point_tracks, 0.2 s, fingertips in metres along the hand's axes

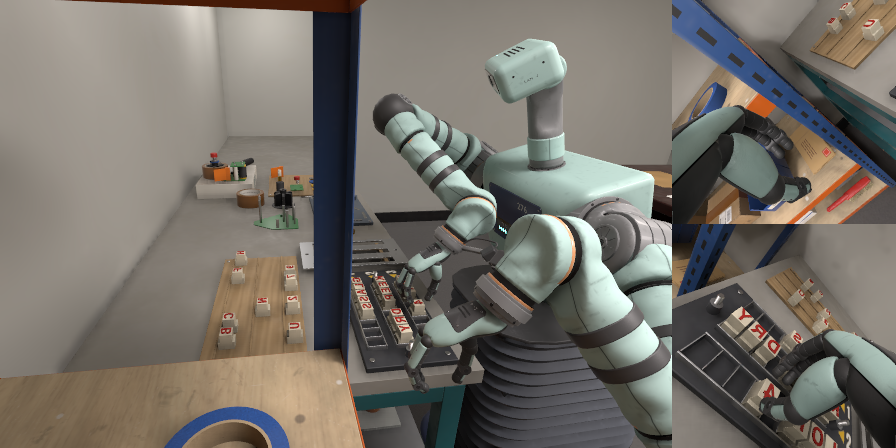R 169 148 764, -3 93 36, -99 2 -14, 25, tips 12 21 105, 18 58 106, 3 59 105. L 130 191 469, -2 93 38, 99 -4 15, 34, tips 13 -16 104, 18 -63 106, 4 -63 105. Base. Camera 470, 2 -93 -37
0: (424.7, 241.7, 0.720)
1: (428.5, 295.1, 0.767)
2: (407.3, 296.2, 0.761)
3 thumb: (0.012, 0.021, 0.105)
4 index: (0.018, 0.058, 0.106)
5 middle: (0.003, 0.059, 0.105)
10: (451.7, 293.7, 0.424)
11: (459.1, 373.7, 0.473)
12: (418.2, 378.1, 0.465)
13 thumb: (0.013, -0.016, 0.104)
14 index: (0.018, -0.063, 0.106)
15 middle: (0.004, -0.063, 0.105)
base: (0.000, 0.000, 0.000)

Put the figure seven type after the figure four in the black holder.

0: (412.5, 232.6, 0.723)
1: (418.9, 286.2, 0.770)
2: (393.8, 287.5, 0.763)
3 thumb: (0.012, 0.016, 0.105)
4 index: (0.018, 0.062, 0.105)
5 middle: (0.003, 0.062, 0.105)
10: (452.3, 293.8, 0.424)
11: (459.7, 373.8, 0.473)
12: (418.6, 378.1, 0.465)
14 index: (0.018, -0.062, 0.106)
